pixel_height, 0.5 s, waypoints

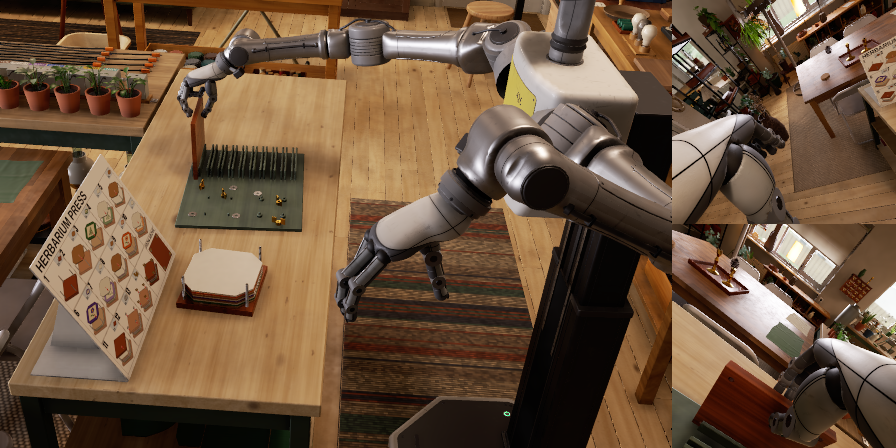R -329 933 1922, -12 99 -1, -99 -12 -2, 22, tips 15 32 134, 25 70 135, 7 70 135, -11 43 71. L 104 593 744, 0 100 0, 97 0 26, 104, tips 9 10 133, 25 -112 135, 6 -113 135, -11 -113 131. Base. Camera 1107, 3 55 83, 100 -6 0

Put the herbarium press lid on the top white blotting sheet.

R196112172501500501499t500500500m500499500r500500500 L393292514500501500500 B500500500
